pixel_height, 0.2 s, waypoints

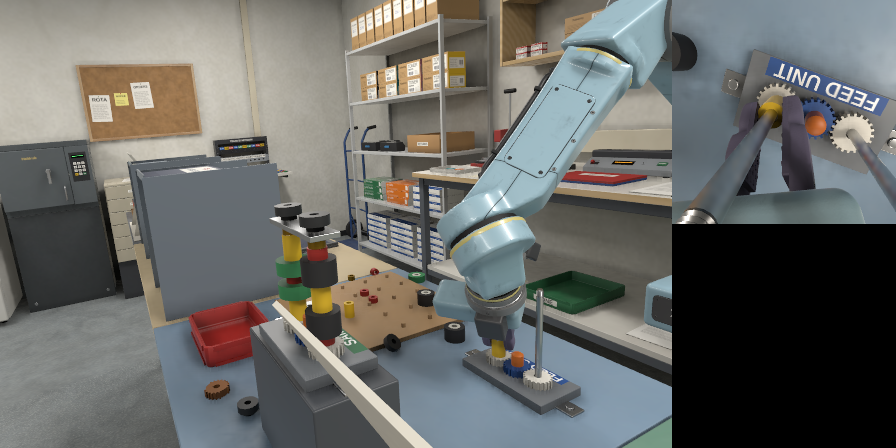R 202 296 549, 27 87 41, 84 0 -55, 16. Camera 344, -2 22 98, 100 8 0

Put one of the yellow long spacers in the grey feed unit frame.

R503338048500500500510
